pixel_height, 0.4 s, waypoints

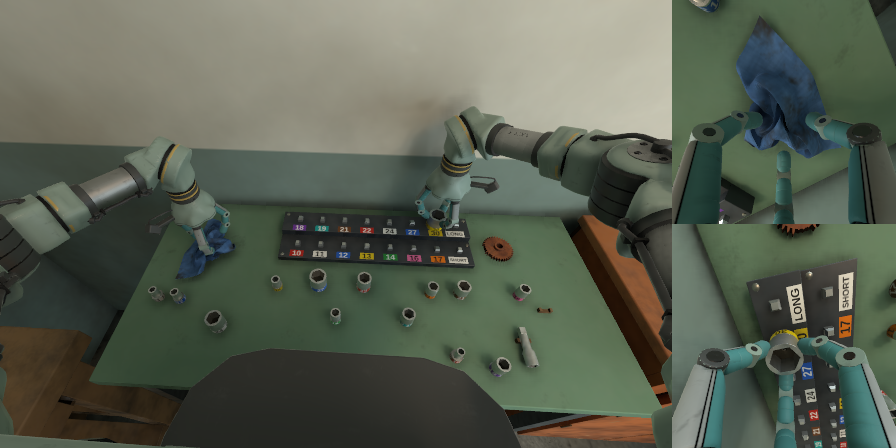R 253 575 497, 1 100 -1, -70 0 -71, 35, tips 0 -26 145, 25 11 146, -19 14 145. L -314 605 449, 1 100 0, -97 1 24, 56, tips 0 37 147, 31 -18 147, -31 -18 147. Base. Camera 645, 0 78 63, 100 0 0

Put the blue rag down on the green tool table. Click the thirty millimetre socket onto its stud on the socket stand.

R437213072500500500486t500506497i490495496m508495496 L207235049500500500501t500501500i501500500m500499499 B500500500
